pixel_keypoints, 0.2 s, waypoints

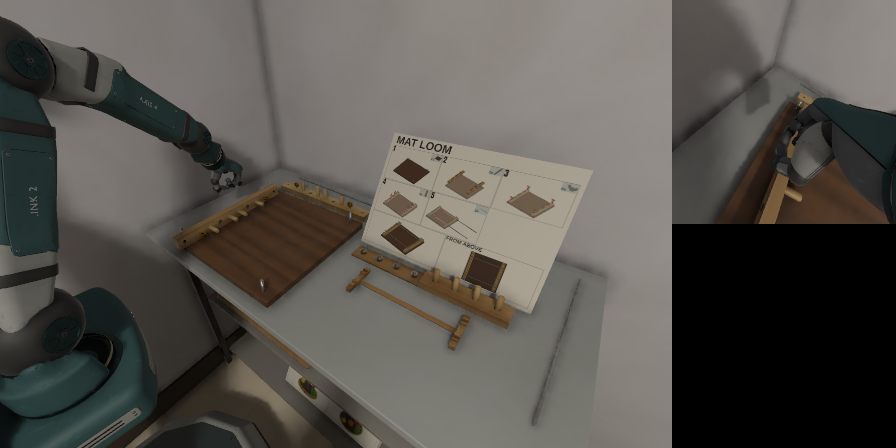R -332 -101 924, -27 73 62, 61 -37 70, 0, tips 18 35 106, 19 53 108, 6 43 74. Base. Camera 526, -4 -82 -57

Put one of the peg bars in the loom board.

R394404492387458485398450503t498480504i497526502m500500501
